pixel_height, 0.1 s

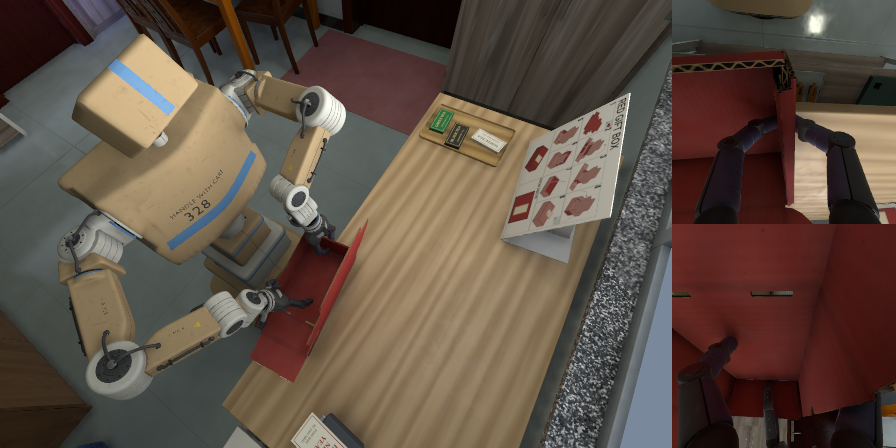R -226 947 262, 26 88 40, -86 2 50, 107, tips 0 -63 146, 0 60 147. L -113 937 402, 21 98 -6, 44 -4 89, 7, tips 0 11 144, 0 -12 145. Base. Camera 962, -9 89 45, 100 10 0

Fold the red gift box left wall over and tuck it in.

R291291009501500504496t500504501i500500500 L328245025498500501493t500488494i500520490 B500500500
